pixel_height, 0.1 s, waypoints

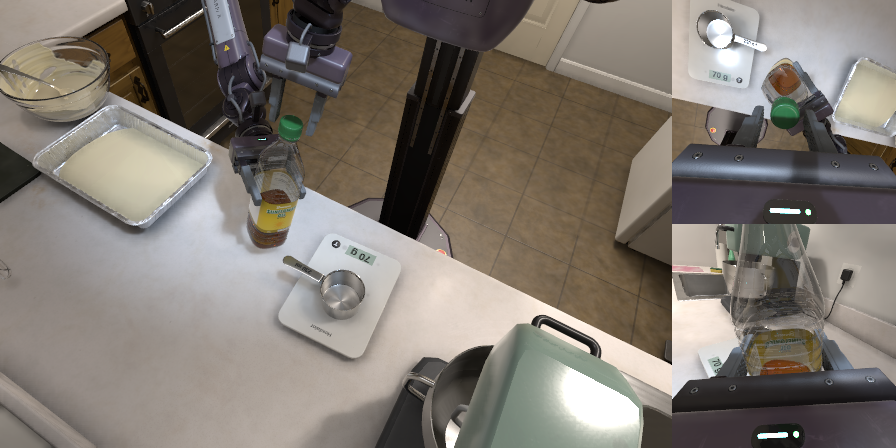R -70 584 470, 39 10 -92, -89 -23 -40, 71. L -42 437 496, -20 97 -9, -94 -17 29, 48. Camera 750, 4 82 57, 100 -5 0

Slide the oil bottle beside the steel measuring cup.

R278193167501500498497 L291122306500500500500
